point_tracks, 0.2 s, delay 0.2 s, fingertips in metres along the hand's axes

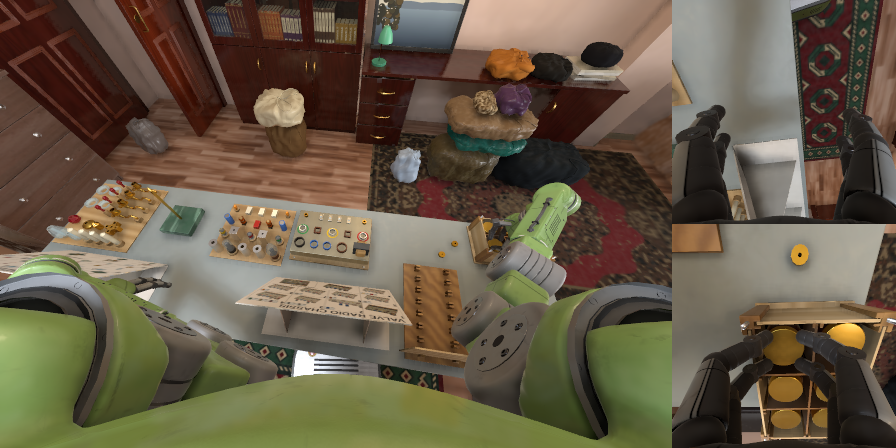R 589 69 814, 0 53 85, 12 -84 52, 24, tips 19 -19 146, 18 21 147, -18 21 147, -18 -22 147. L -543 237 633, 0 53 85, -30 81 -50, 126, tips 18 74 147, 18 -74 147, -18 -74 147, -18 74 147. Base. Camera 824, 0 -52 -85
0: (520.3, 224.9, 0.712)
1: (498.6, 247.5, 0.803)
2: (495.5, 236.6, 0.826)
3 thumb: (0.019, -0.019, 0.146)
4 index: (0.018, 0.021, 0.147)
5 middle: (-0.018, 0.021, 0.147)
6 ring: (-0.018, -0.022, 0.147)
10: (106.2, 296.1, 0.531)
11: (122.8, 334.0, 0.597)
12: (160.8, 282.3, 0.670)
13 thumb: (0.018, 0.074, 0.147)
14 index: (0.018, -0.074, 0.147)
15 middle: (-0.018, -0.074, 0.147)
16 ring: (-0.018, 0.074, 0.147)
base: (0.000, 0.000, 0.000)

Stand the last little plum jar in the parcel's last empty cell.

0: (521.6, 224.6, 0.710)
1: (499.1, 245.4, 0.805)
2: (497.0, 238.2, 0.820)
3 thumb: (0.018, -0.005, 0.141)
4 index: (0.018, -0.002, 0.137)
5 middle: (-0.018, -0.004, 0.137)
6 ring: (-0.018, 0.002, 0.137)
10: (106.2, 296.0, 0.531)
11: (122.9, 334.0, 0.597)
12: (160.8, 282.2, 0.670)
